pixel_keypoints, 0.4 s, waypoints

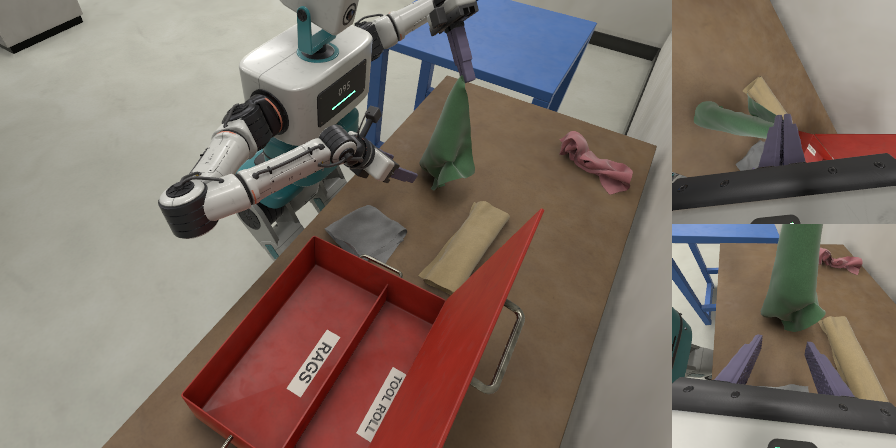R 152 -135 1097, 58 7 81, 62 60 -50, 71. L 298 -334 1037, 30 95 13, 28 5 -96, 2. Base. Camera 904, 1 -65 -76

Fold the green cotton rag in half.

R534397493548401494572434491 L621216500628296499626298493 B500500500
